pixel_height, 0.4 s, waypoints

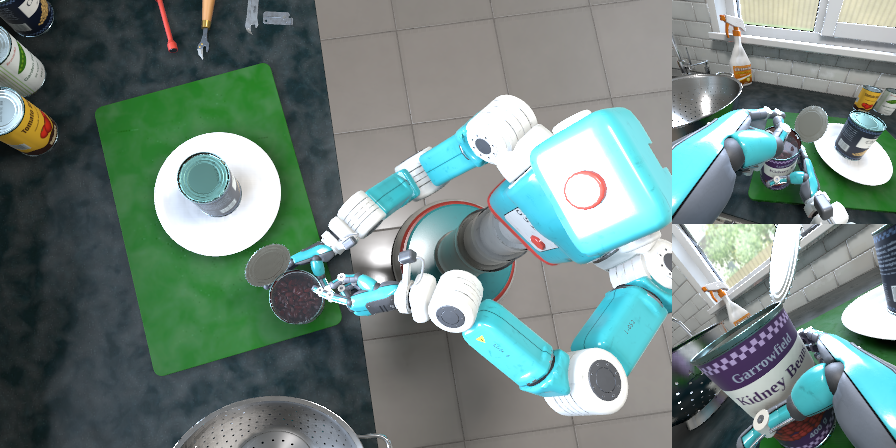R -58 935 46, -15 9 -99, -99 0 15, 63, tips 9 -23 71, 14 84 72, 3 85 73, -8 84 71, -19 79 59. L 7 807 71, -56 53 63, 75 0 66, 0, tips 22 -51 62, 19 -73 80, 3 -26 43, -7 -25 39, -15 -25 36. Camera 1010, 0 99 17, 100 0 0

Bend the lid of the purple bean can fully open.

R301279077500498500500t501501501i500500500m500500500r500500500l499501498 L340271203501500501500t501499500i500499500m500500500r500500500l500501500
